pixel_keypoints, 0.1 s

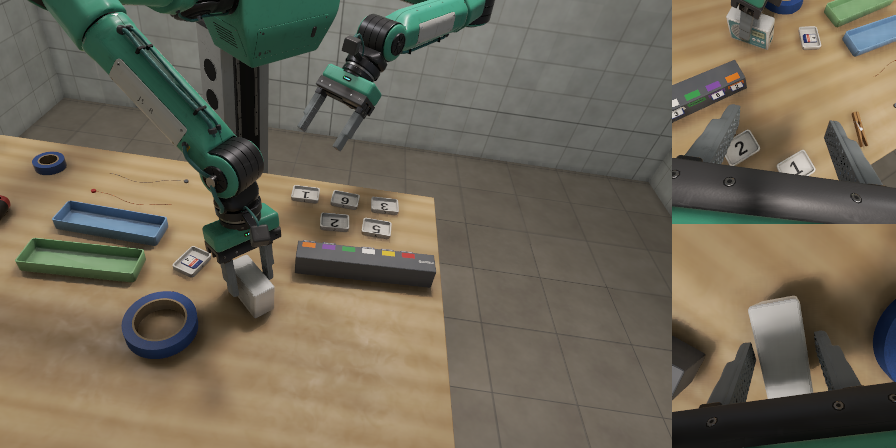R -143 93 789, 3 84 55, -78 36 -51, 56. L -27 -169 881, -53 85 4, -75 -49 44, 80. Camera 1477, 10 -74 -67

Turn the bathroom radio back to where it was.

R404490500433566500394594500 L519282500
